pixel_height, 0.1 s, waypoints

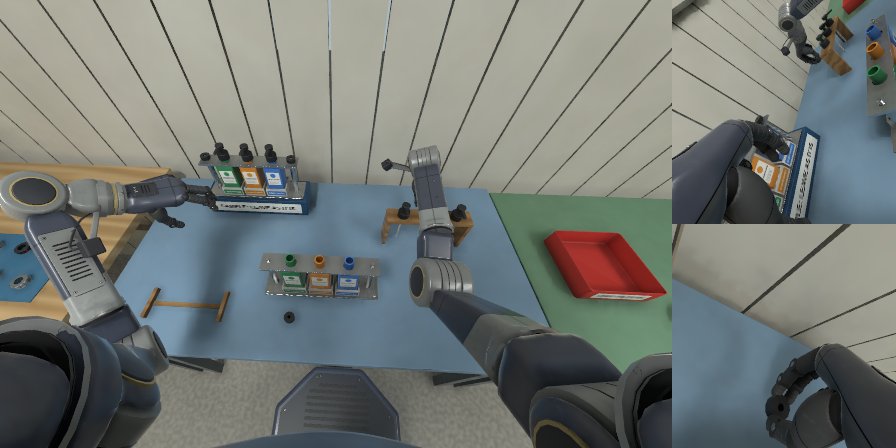R 278 598 554, 13 98 -17, 43 10 90, 18, tips 15 30 124, 24 62 125, 6 64 125, -10 41 57, -22 41 52. L -326 435 359, 13 94 32, -84 27 -47, 71, tips 15 -4 124, 24 -89 126, 6 -90 126, -10 -41 66, -22 -39 60. Base. Camera 661, 0 80 60, 100 0 0

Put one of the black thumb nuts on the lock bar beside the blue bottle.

R424182141501501500486t503529489i497485495m500485493r500500500l500501499 L195213226500500500501t499500500i500499500m500500500l501500499 B499500500
